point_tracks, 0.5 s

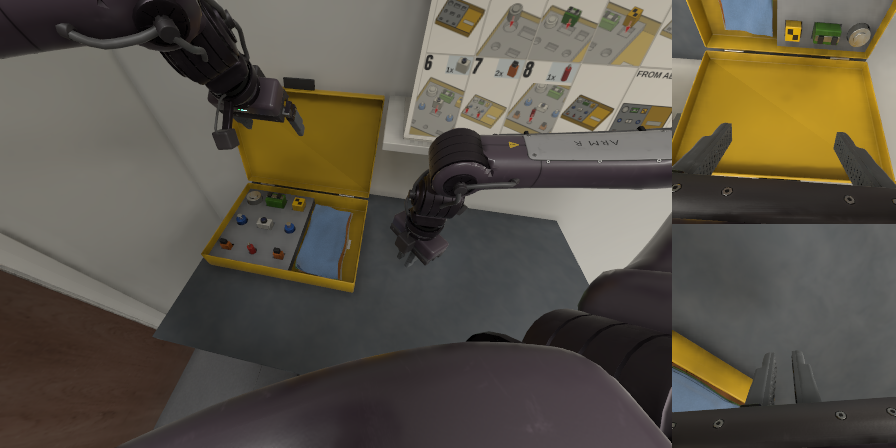R 169 83 543, -1 62 79, 51 68 -53, 15. L -128 -201 458, 13 2 99, -97 -18 13, 104. Base. Head -15 52. Camera 600, 0 -61 -79
0: (419.8, 227.5, 0.448)
1: (399.9, 251.8, 0.552)
2: (409.8, 262.8, 0.534)
10: (240.2, 88.4, 0.339)
11: (244.6, 120.9, 0.466)
12: (301.3, 128.3, 0.450)
base: (0.000, 0.000, 0.000)
head: (-0.263, 0.906)

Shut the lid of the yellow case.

0: (420.1, 227.5, 0.448)
1: (400.1, 251.8, 0.552)
2: (410.0, 262.9, 0.534)
10: (243.0, 76.8, 0.341)
11: (246.8, 111.5, 0.468)
12: (303.5, 117.8, 0.452)
head: (-0.261, 0.907)
